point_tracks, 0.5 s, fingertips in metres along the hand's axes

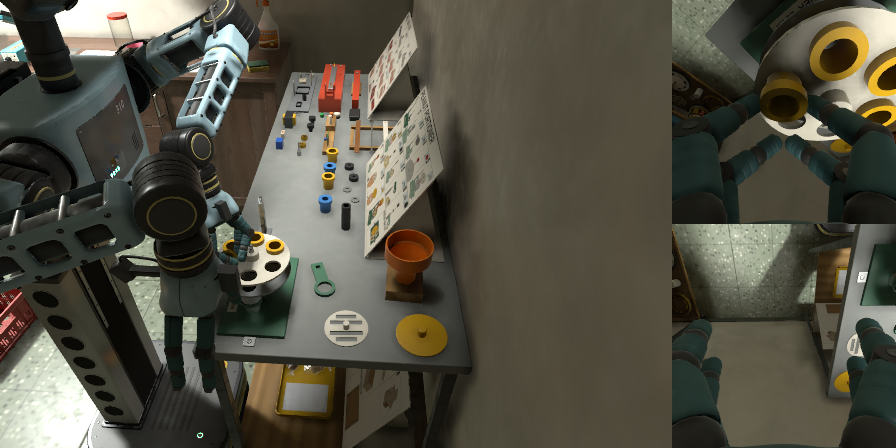R -163 142 585, 0 77 64, 6 -64 77, 112, tips 19 -66 131, 19 66 131, -19 66 131, -19 -66 131. L -198 64 865, 25 87 42, 66 -47 59, 32, tips 19 23 131, 19 -24 131, -19 -9 127, -19 9 127. Base. Camera 1631, 0 -77 -64
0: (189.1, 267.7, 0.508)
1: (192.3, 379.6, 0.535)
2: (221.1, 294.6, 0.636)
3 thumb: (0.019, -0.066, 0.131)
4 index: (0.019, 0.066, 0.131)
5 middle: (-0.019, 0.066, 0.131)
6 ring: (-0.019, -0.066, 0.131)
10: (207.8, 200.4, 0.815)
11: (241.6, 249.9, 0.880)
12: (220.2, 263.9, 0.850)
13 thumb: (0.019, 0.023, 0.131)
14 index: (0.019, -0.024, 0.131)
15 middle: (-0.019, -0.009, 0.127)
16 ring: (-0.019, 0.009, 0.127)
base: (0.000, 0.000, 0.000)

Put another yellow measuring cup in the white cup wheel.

0: (189.0, 267.4, 0.508)
1: (192.3, 379.4, 0.535)
2: (221.1, 294.4, 0.636)
10: (208.6, 205.4, 0.823)
11: (239.1, 256.0, 0.884)
12: (223.9, 265.9, 0.863)
13 thumb: (0.019, 0.013, 0.128)
14 index: (0.019, -0.008, 0.126)
15 middle: (-0.019, -0.008, 0.127)
16 ring: (-0.019, 0.008, 0.127)
